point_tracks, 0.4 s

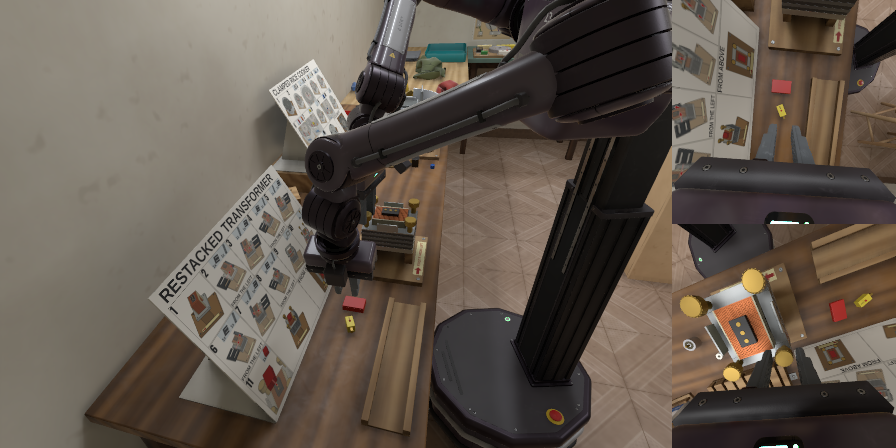R 69 -22 858, 6 82 57, -50 52 -69, 33. L 20 116 686, 13 64 75, 96 10 -25, 20. Base. Camera 629, -6 -82 -57
0: (364.4, 165.7, 0.789)
1: (370.2, 207.6, 0.876)
2: (359.9, 219.2, 0.839)
10: (338.1, 247.5, 0.595)
11: (356.7, 288.1, 0.681)
12: (335.6, 284.9, 0.691)
base: (0.000, 0.000, 0.000)

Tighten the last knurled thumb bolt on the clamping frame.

0: (364.4, 165.7, 0.789)
1: (368.7, 209.3, 0.870)
2: (361.5, 217.3, 0.845)
10: (338.2, 247.3, 0.595)
11: (356.7, 288.0, 0.681)
12: (335.7, 284.8, 0.690)
